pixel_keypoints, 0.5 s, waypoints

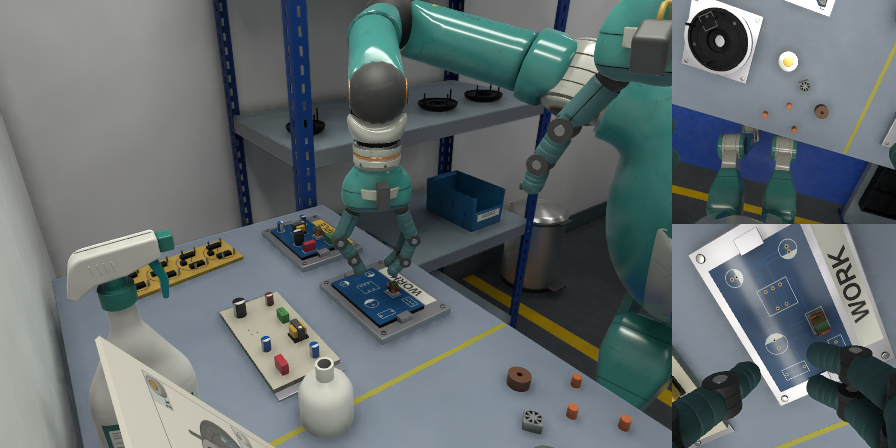R 56 55 680, 3 90 44, 99 -9 11, 28, tips 0 -23 145, 12 22 146, -12 21 146. L 224 -19 369, 3 90 44, -73 -28 62, 126, tips 0 75 145, 12 -74 147, -12 -74 147. Camera 435, -3 -90 -44

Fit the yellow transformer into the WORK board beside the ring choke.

R468489437455620429490603455t500500500i500500500m500500500 L836209499
